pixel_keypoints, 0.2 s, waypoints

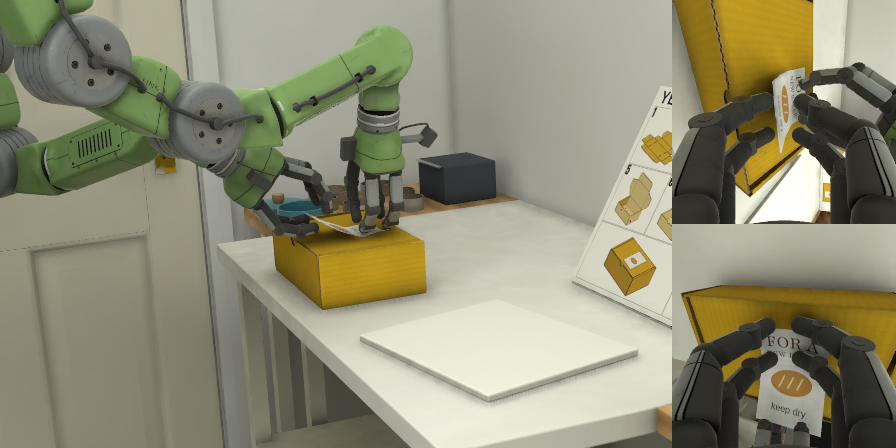R 53 -10 1650, -4 86 51, 34 49 -80, 13, tips 19 -15 147, 18 14 147, -18 15 147, -18 -14 147. L -33 -17 1611, 72 47 51, 58 -81 -7, 17, tips 18 16 147, 18 -17 147, -18 -16 147, -18 16 147. Base. Camera 467, -7 -97 -23

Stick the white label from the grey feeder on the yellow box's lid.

R540388500530486502540506497t500500501i500510503m500510503r500499500 L401420496470468496458496496t500499499i500500500m500501500r500500499 B500500500
